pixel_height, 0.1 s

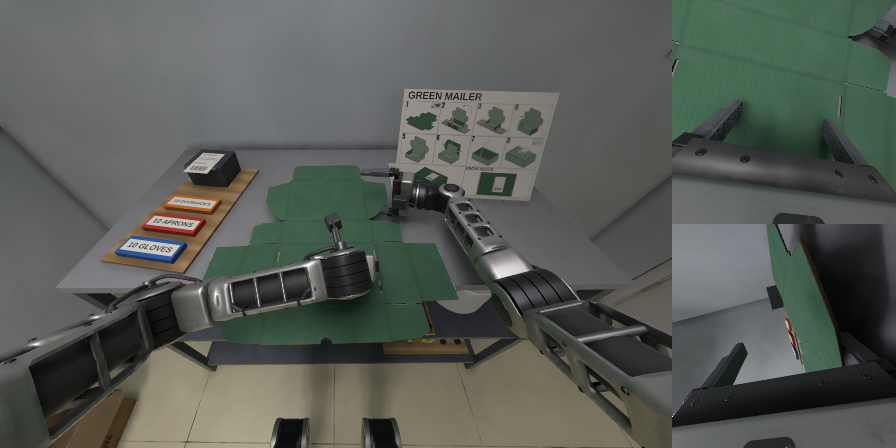R 85 382 501, -94 14 33, 13 99 -4, 110. L 14 435 292, -1 80 60, 100 0 1, 110. Base. Head 0 46. Camera 453, 0 71 70, 100 0 0

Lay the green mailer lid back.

R365190071499500500499 L341267007498500500500 B500500500 E501499
